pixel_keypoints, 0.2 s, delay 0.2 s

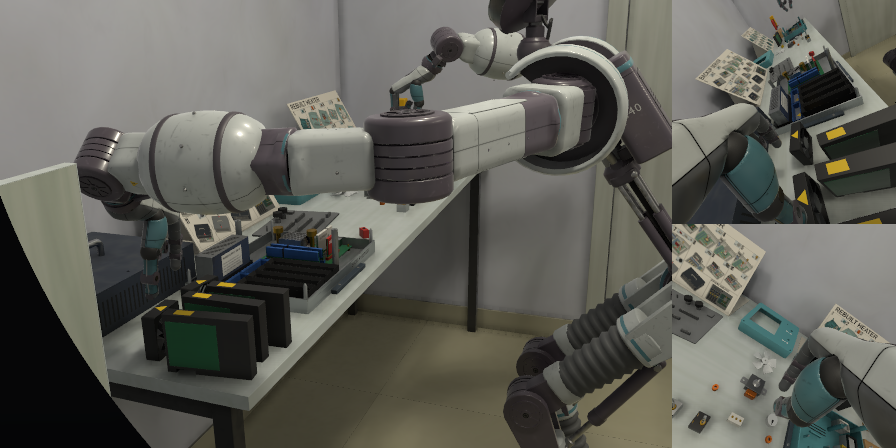R 212 -308 2074, 4 96 29, -92 -8 39, 2, tips 21 42 153, 24 74 155, 9 54 93. L -295 85 1183, 3 94 33, -11 33 -94, 65, tips 21 0 153, 21 -116 154, 9 -55 93. Base. Camera 1325, -4 -96 -29

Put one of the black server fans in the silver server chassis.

R569286500571346501566346499t500500500i500500500m500500500 L313488480310603482333575478t500500500i500500500m500500500 B500500500
